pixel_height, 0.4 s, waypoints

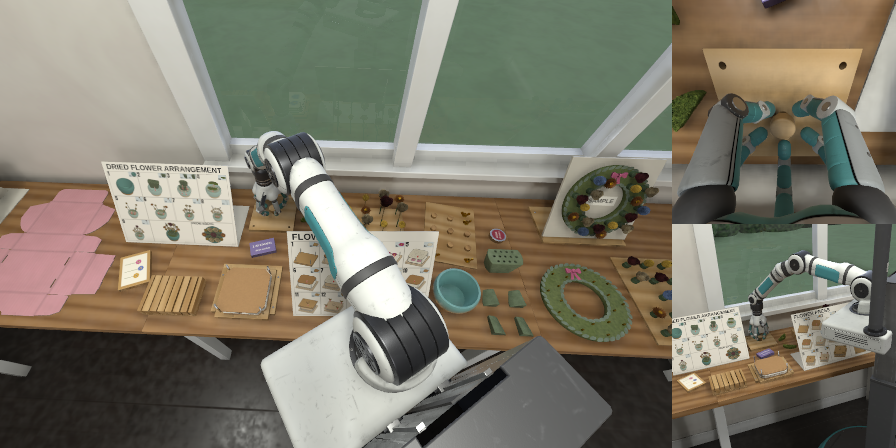R -244 897 708, 0 100 0, -56 0 83, 45, tips 0 -31 146, 29 -10 147, 18 25 147, -18 25 146, -29 -9 146. Base. Camera 943, 0 82 57, 100 0 0

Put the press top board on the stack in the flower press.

R272207044500500500487t500508500i492503500m496494500r504494500l506501500 B500500500
